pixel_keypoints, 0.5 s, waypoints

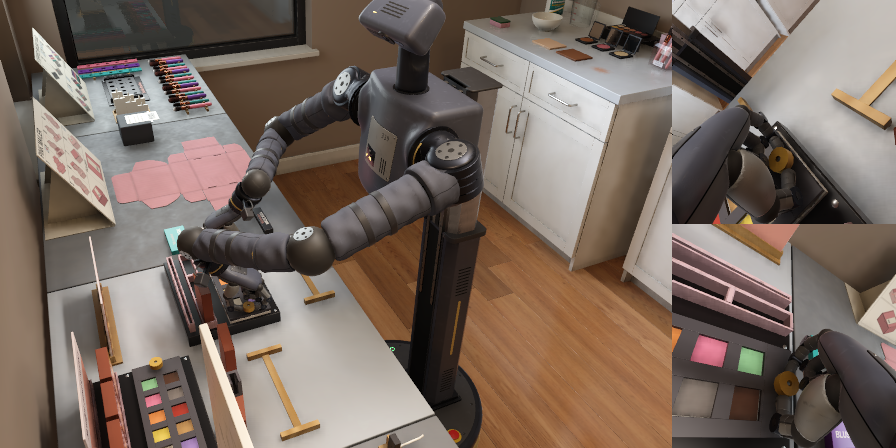R -307 71 1631, -1 83 56, -100 3 -7, 12, tips 14 28 107, 18 66 107, 7 45 63, -10 43 56, -22 42 51. L -205 204 1437, 0 83 55, -99 7 -11, 12, tips 19 -28 107, 17 -66 108, 7 -45 63, -10 -42 56, -22 -41 51. Base. Camera 1019, 1 -83 -56

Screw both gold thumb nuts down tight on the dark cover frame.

R380483500390534507378543493t500495500i500504500m500499501r500500500l501499501 L408569499406635492418623507t499505499i499495499m500500500r500499500l501501501 B500500500
